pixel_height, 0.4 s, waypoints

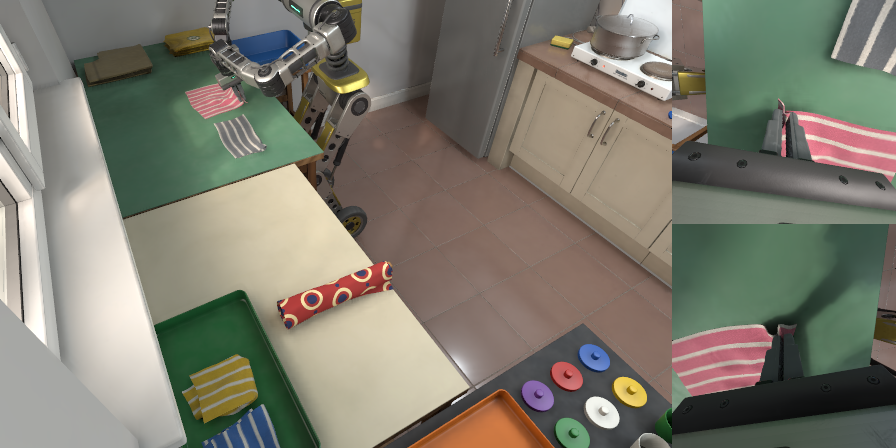R -457 884 1743, 0 100 0, 87 0 50, 3. L -375 880 1559, 21 97 12, -84 24 -49, 7. Base. Camera 919, 0 72 70, 100 0 0

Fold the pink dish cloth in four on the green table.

R228079019500500500503 L239101021494500511499 B500500500
